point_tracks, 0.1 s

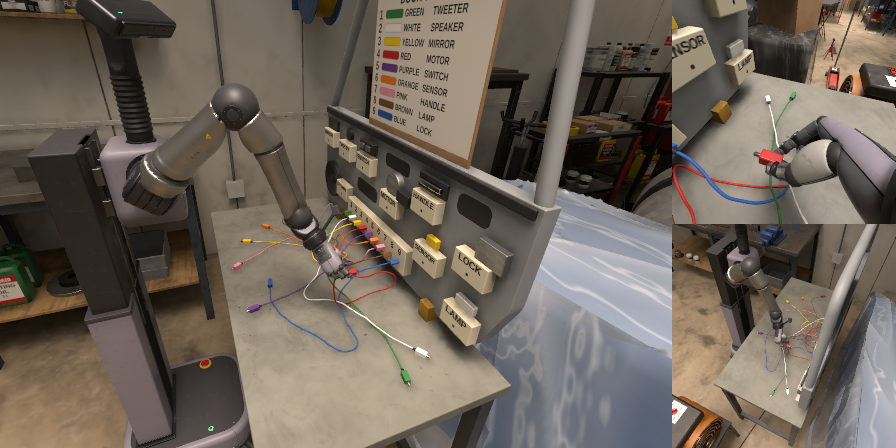R 32 127 908, 53 50 69, 26 67 -69, 3, tips 12 29 105, 13 50 107, 5 38 53, -9 36 47. Base. Camera 673, 3 -88 -48
0: (322.3, 250.9, 0.826)
1: (346.1, 267.8, 0.916)
2: (348.5, 274.4, 0.900)
3: (0.012, 0.029, 0.105)
4: (0.013, 0.050, 0.107)
5: (0.005, 0.038, 0.053)
6: (-0.009, 0.036, 0.047)
base: (0.000, 0.000, 0.000)

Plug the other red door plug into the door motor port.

0: (328.3, 224.5, 0.849)
1: (351.0, 243.9, 0.938)
2: (353.2, 249.2, 0.924)
3: (0.013, 0.041, 0.101)
4: (0.015, 0.037, 0.102)
